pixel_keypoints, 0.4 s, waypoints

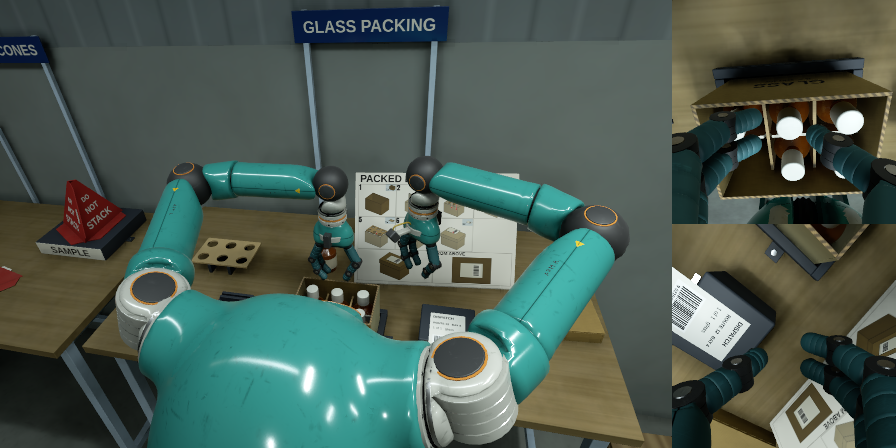R 185 94 979, 7 80 60, -49 -49 72, 25, tips 0 -21 146, 12 21 147, -12 20 147. L 0 113 1019, 5 83 56, 94 16 -31, 34, tips 0 26 145, 12 -25 147, -12 -25 147. Base. Camera 1681, -6 -82 -57

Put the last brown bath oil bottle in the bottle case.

R584497501587569503577554498t500500500i500500500m500500500 L489472566501542552485526572t500502500i500498500m500498500 B500500500
